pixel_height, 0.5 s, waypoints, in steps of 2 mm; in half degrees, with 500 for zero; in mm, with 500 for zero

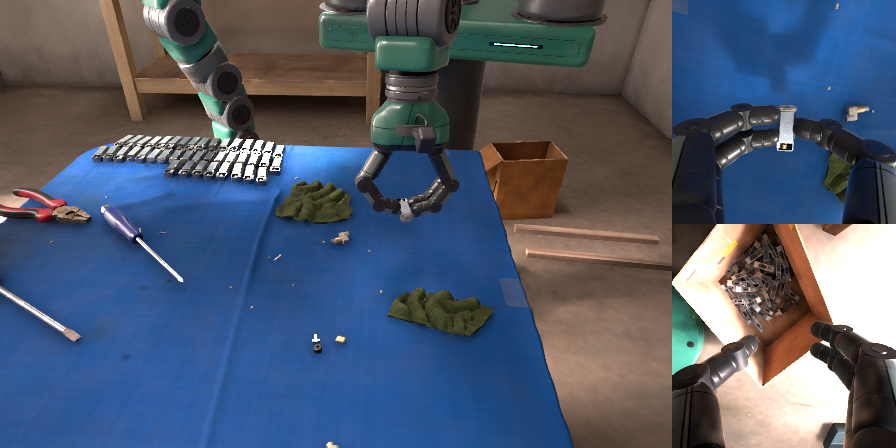R -248 702 997, -7 100 -7, -96 -8 -26, 50, tips 0 -34 145, 12 33 147, -12 34 147. L 85 349 529, 1 99 -16, -100 0 -6, 11, tips 0 16 130, 12 -12 130, -12 -12 130. Camera 1088, -1 57 82, 100 2 0

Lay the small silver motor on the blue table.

R228192249500500500501t500500500i500500500m500500500 L264217379500564500489t500495497i500504498m500504498
